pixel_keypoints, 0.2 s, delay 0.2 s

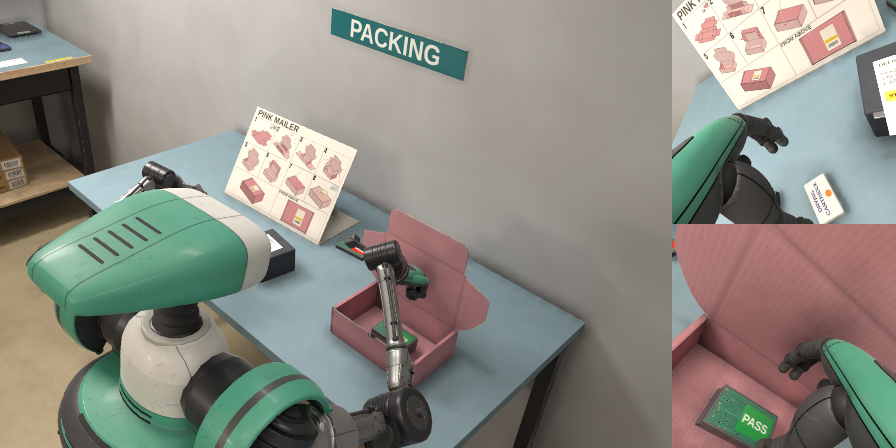R 148 180 1455, -5 83 56, 69 -37 62, 72, tips 15 3 124, 24 90 125, 6 90 125, -10 40 66, -22 39 59. L -379 -5 1721, -3 83 56, -44 49 -76, 80, tips 15 1 124, 24 -94 125, 6 -95 125, -10 -40 66, -22 -39 60. Base. Camera 1911, 6 -84 -54

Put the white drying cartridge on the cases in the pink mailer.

R568552500551626501574602498t500500500i500500500m500501501r500500500l500500500 L357453510351523512371497508t500499500i500500500m500500500r500500500l500500500
